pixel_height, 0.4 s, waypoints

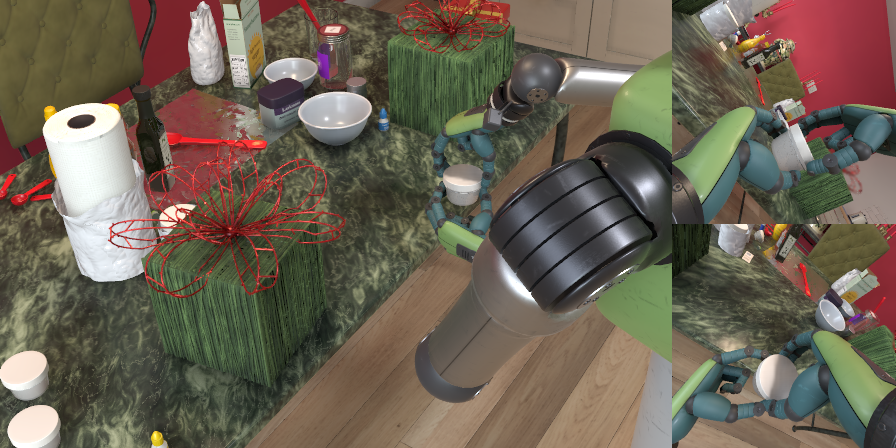R 161 804 1191, -2 100 -1, -82 -1 58, 60, tips 14 8 124, 24 83 125, 6 82 125, -10 42 56, -22 42 51. L 159 837 1185, 16 -26 95, 99 -1 -17, 48, tips 14 -15 124, 23 -79 125, 6 -78 125, -10 -42 56, -22 -42 51. Camera 932, -4 60 80, 100 6 0

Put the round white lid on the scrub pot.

R462173129499568501486t502523497i499489499m500489498r500500500l501500500 L462191096501500501486t502478496i499511498m500512497r500500500l501501501
